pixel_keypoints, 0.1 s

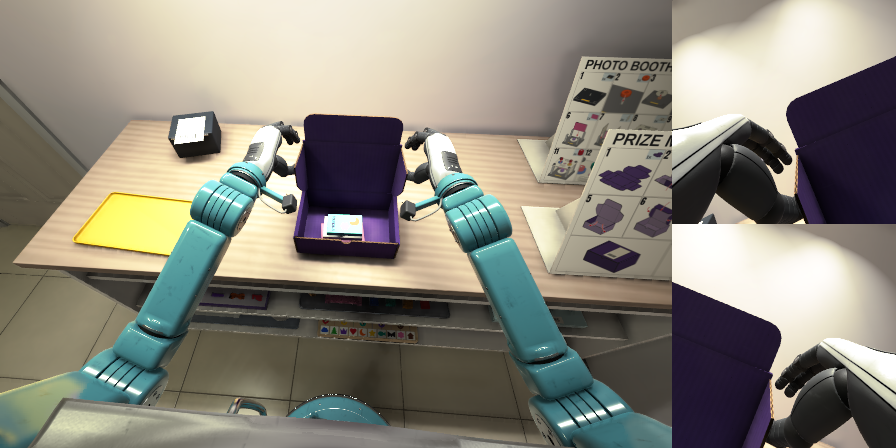R 150 -132 568, -30 -14 94, 19 -98 -9, 39, tips 14 20 124, 21 74 126, 4 74 125. L -87 -146 578, 39 -10 92, 8 99 7, 39, tips 15 -20 124, 21 -75 125, 4 -74 125. Base. Head 5 54. Camera 563, 0 -58 -81

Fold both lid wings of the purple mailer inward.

R613401512565423501574382502t502500500i500500500m500500500 L418388512463414499457376501t502500500i500500500m500500500 B500500500 E500500
